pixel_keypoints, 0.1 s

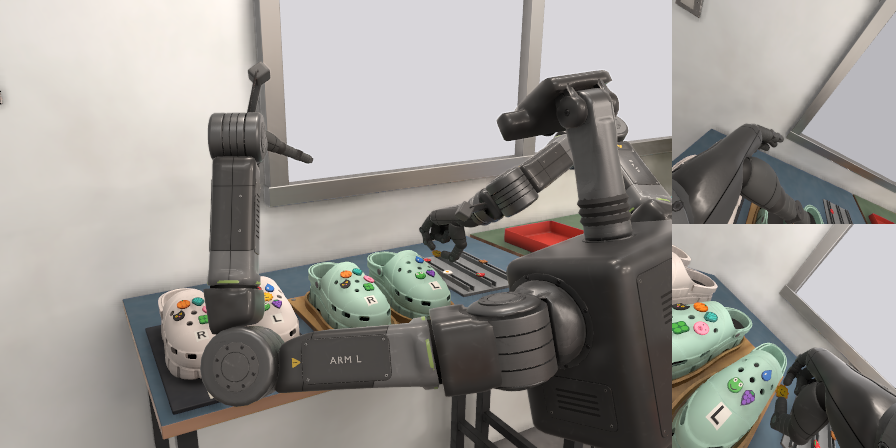R 209 63 1165, -15 85 50, -62 -47 62, 9, tips 18 29 107, 18 63 108, 6 44 67, -10 41 59, -22 41 54. L -96 -122 996, 59 16 79, 77 18 -61, 96, tips 15 12 123, 21 -106 124, 4 -106 125, -13 -107 122, -28 -104 102. Base. Camera 509, -3 -96 -27

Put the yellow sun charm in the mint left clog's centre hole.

R605471475594551482588543479t500502498i500496498m500500500r500500500l501500500 L395367499 B500500500
